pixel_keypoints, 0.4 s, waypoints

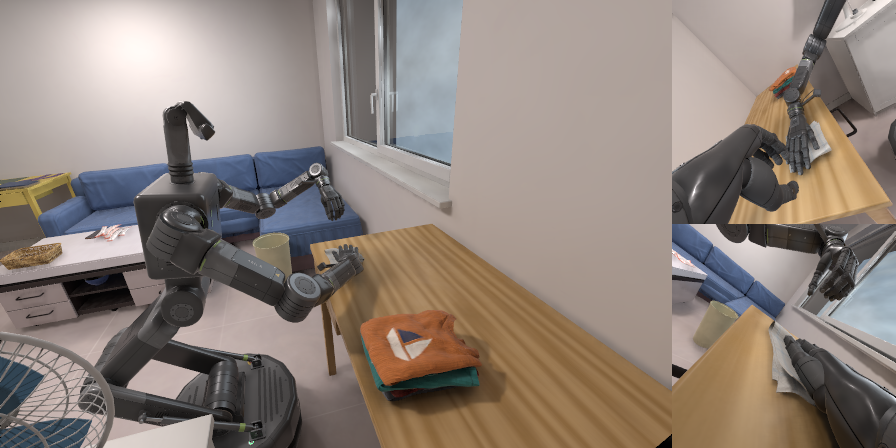R 36 186 1249, 4 64 77, -6 -76 64, 29, tips 55 104 74, 27 143 97, 4 153 102, -17 145 97, -40 123 85. L -20 -30 1306, 17 97 17, -37 -10 93, 32, tips 15 -24 124, 21 -70 125, 4 -70 125, -13 -70 122, -28 -72 109. Base. Camera 1362, -7 -92 -39

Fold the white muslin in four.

R507542500508577497507557503t502499500i500500499m500500500r499500500l500500500 L489447500491488504497489495t500506500i500494500m500494500r500494500l500493500 B500500500
